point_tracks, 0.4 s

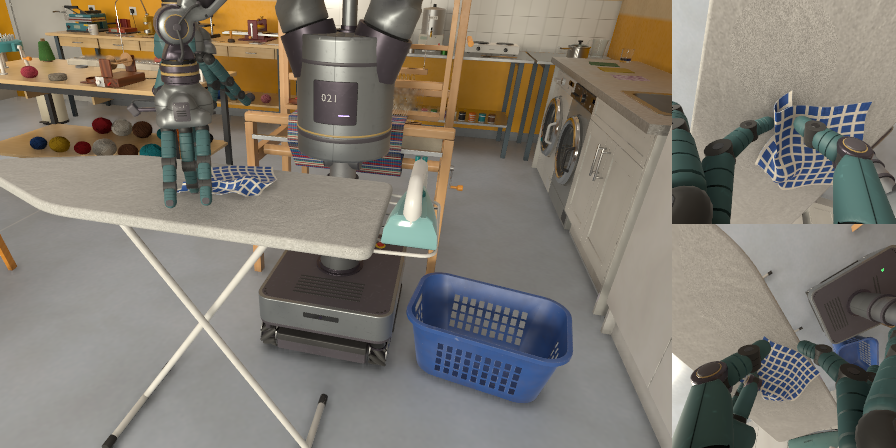R -400 -313 1263, -2 89 46, 69 -32 65, 46, tips 0 -38 232, 37 165 206, 0 36 235, -37 159 211. L -349 -111 1121, -2 89 46, -20 -46 87, 32, tips 0 32 232, 37 -163 208, 0 -29 234, -37 -164 207. Camera 1340, 3 -89 -46
0: (185.6, 65.2, 1.208)
1: (180.4, 112.4, 1.241)
2: (201.6, 108.6, 1.284)
3: (0.000, -0.038, 0.232)
4: (0.037, 0.165, 0.206)
5: (0.000, 0.036, 0.235)
6: (-0.037, 0.159, 0.211)
10: (187.1, 130.2, 1.065)
11: (194.1, 174.1, 1.143)
12: (192.7, 181.9, 1.098)
13: (0.000, 0.032, 0.232)
14: (0.037, -0.163, 0.208)
15: (0.000, -0.029, 0.234)
16: (-0.037, -0.164, 0.207)

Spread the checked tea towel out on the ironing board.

0: (185.5, 65.3, 1.208)
1: (180.4, 112.4, 1.241)
2: (201.6, 108.7, 1.284)
5: (0.000, 0.037, 0.234)
6: (-0.037, 0.165, 0.206)
10: (187.1, 130.2, 1.065)
11: (194.0, 174.9, 1.138)
12: (192.9, 181.0, 1.103)
13: (0.000, 0.025, 0.231)
14: (0.037, -0.164, 0.207)
15: (0.000, -0.023, 0.234)
